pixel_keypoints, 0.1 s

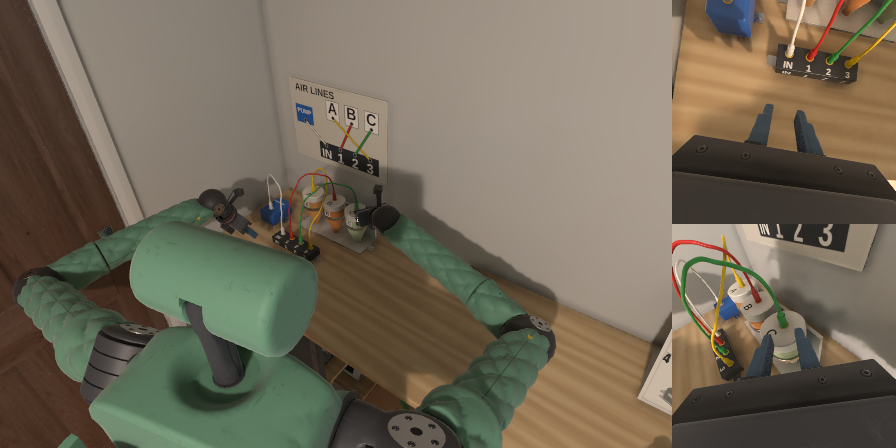R 90 -44 1541, -29 -16 94, 93 -26 24, 30. L -294 29 1576, 41 45 80, 71 39 -58, 31. Base. Camera 1094, -6 -79 -61

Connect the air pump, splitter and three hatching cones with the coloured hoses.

R547489459525489462539483463 L393487499 B500500500
